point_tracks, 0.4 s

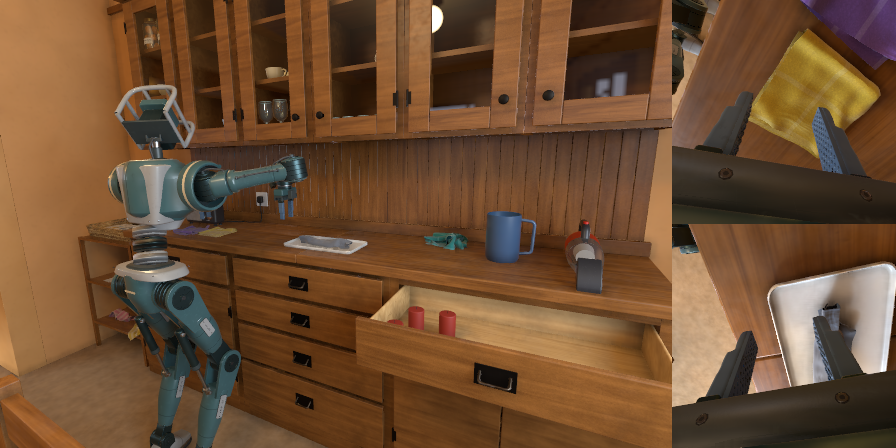R -218 -38 1622, 3 98 20, 47 -19 86, 52. L -673 -42 1891, 3 98 20, 16 -20 97, 56. Base. Camera 599, -3 -98 -20
0: (284.1, 187.4, 1.598)
1: (280.8, 215.9, 1.591)
2: (290.4, 213.1, 1.653)
10: (202.2, 191.6, 1.867)
11: (208.2, 213.5, 1.927)
12: (200.8, 216.2, 1.854)
base: (0.000, 0.000, 0.000)

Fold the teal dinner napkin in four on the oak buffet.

0: (286.7, 187.3, 1.607)
1: (282.3, 215.6, 1.604)
2: (294.3, 213.0, 1.658)
10: (201.0, 191.3, 1.858)
11: (204.9, 213.3, 1.919)
12: (201.8, 215.9, 1.845)
